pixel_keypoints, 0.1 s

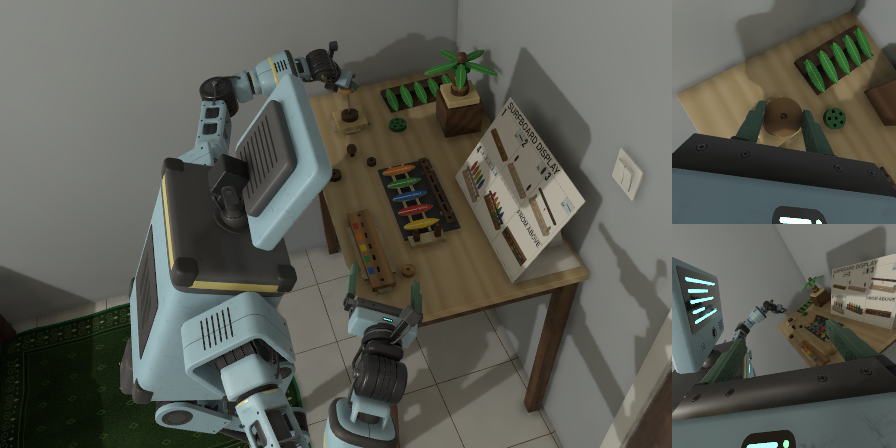R 89 104 1167, 9 -70 71, 95 27 15, 110. L 36 -447 2051, 40 9 91, 86 31 -41, 48. Base. Camera 1379, -10 -66 -74

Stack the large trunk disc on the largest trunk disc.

R545662500514569500580596500 L495278503518298503502292501 B500500500
